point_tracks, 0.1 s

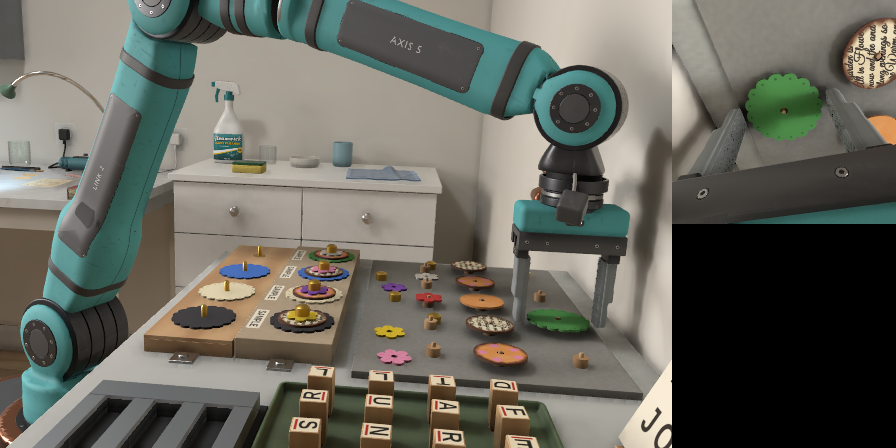R 247 98 723, -3 98 21, -99 -5 10, 75. Camera 264, 3 -98 -21
0: (569.7, 204.7, 0.698)
1: (602.3, 314.1, 0.719)
2: (514.3, 308.2, 0.728)

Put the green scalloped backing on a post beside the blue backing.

0: (569.5, 204.7, 0.699)
1: (596.4, 313.6, 0.720)
2: (519.7, 308.6, 0.728)
